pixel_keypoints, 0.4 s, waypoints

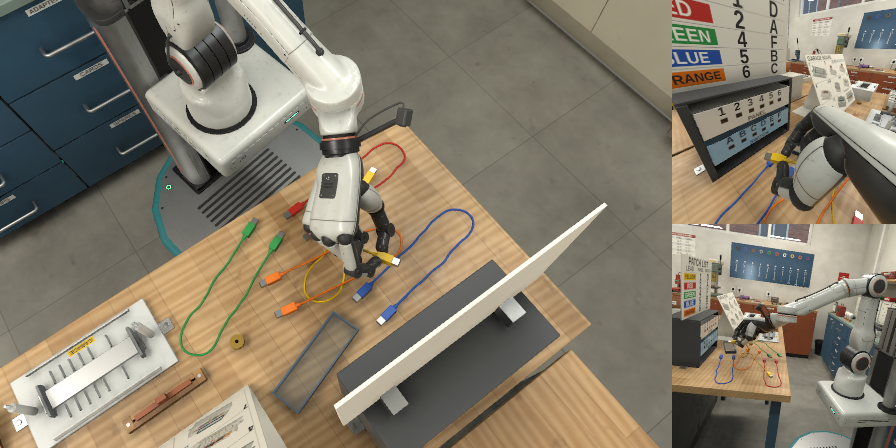R 74 61 914, 48 66 58, -47 75 -46, 1, tips 25 50 154, 26 80 156, 9 64 89, -15 62 79, -31 60 72. Base. Camera 955, -4 -40 -91

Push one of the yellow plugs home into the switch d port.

R516499489543572488537582493t503519491i504482489m500500500r500500499l500500500 B500500500
